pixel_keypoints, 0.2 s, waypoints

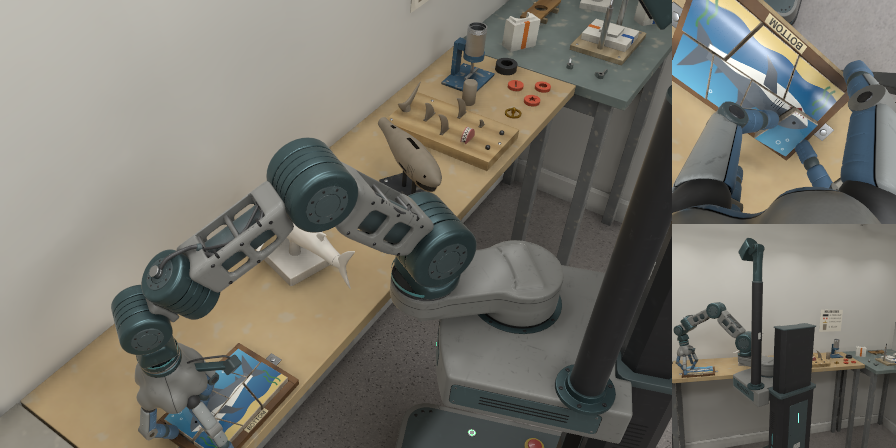R -234 301 1189, 9 67 74, -68 58 -44, 36, tips 0 -22 156, 97 0 156, 0 34 157, -98 0 155. Base. Camera 1058, -1 -74 -67

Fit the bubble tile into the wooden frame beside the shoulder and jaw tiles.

R333723500363769498342797503t500501500i500500500m500501500r500500500 B500500500
